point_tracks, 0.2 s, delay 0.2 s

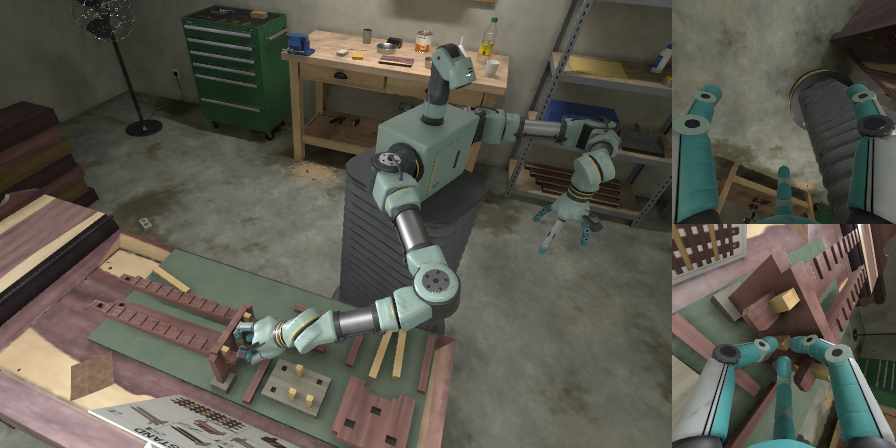R -228 293 926, -72 29 63, 2 -90 44, 18, tips 0 -17 147, 15 8 146, -15 8 146. L 646 36 1092, -3 74 67, -72 45 -53, 142, tips 0 82 147, 71 -41 147, -71 -41 147. Base. Camera 969, 3 -74 -67
0: (273.6, 335.0, 0.851)
1: (243.1, 347.7, 0.918)
2: (245.0, 332.0, 0.934)
3: (0.000, -0.017, 0.147)
4: (0.015, 0.008, 0.146)
5: (-0.015, 0.008, 0.146)
10: (571.8, 203.6, 1.012)
11: (541.9, 248.6, 1.049)
12: (563.9, 222.7, 1.135)
13: (0.000, 0.082, 0.147)
14: (0.071, -0.041, 0.147)
15: (-0.071, -0.041, 0.147)
base: (0.000, 0.000, 0.000)

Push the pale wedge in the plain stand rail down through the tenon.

0: (273.8, 338.0, 0.860)
1: (243.6, 350.5, 0.927)
2: (245.5, 334.8, 0.943)
3: (0.000, -0.017, 0.146)
4: (0.014, 0.008, 0.146)
5: (-0.015, 0.009, 0.146)
10: (571.8, 203.7, 1.012)
11: (541.9, 248.7, 1.049)
12: (563.9, 222.8, 1.135)
